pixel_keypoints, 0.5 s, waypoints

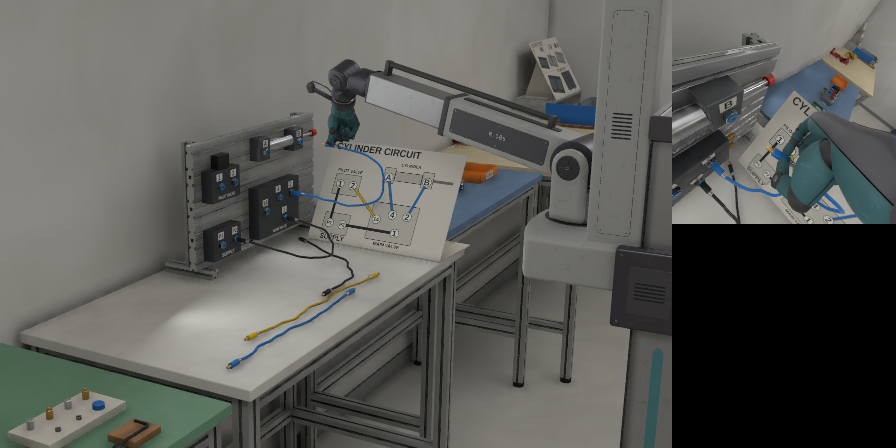R -11 -208 2730, -24 96 15, 26 -9 96, 0, tips 18 38 104, 19 58 104, 7 32 70, -8 28 63, -17 31 55. Base. Camera 809, 0 -96 -27

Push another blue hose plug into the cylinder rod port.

R488320504478384505482383505t501514488i503486492m500500500r499501500l500500502 B500500500
